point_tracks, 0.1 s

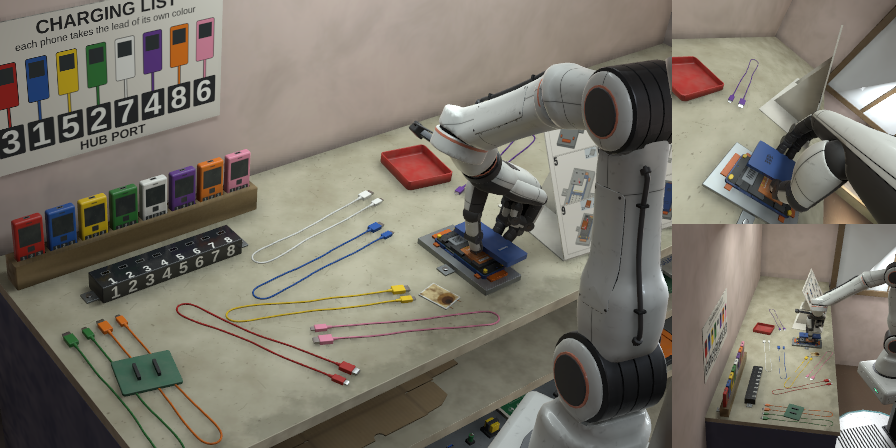R 264 23 1929, -9 81 58, 79 -30 54, 45, tips 19 36 176, 34 102 178, 10 103 178, -14 61 79, -31 59 72. Camera 1139, 8 -82 -57
0: (500.0, 178.1, 1.860)
1: (474.4, 242.1, 1.912)
2: (501.5, 230.6, 1.947)
3: (0.019, 0.036, 0.176)
4: (0.034, 0.102, 0.178)
5: (0.010, 0.103, 0.178)
6: (-0.014, 0.061, 0.079)
7: (-0.031, 0.059, 0.072)

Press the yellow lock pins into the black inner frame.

0: (498.3, 182.5, 1.862)
1: (477.9, 245.2, 1.919)
2: (498.9, 235.8, 1.945)
3: (0.025, 0.075, 0.164)
4: (0.032, 0.083, 0.173)
5: (0.008, 0.083, 0.171)
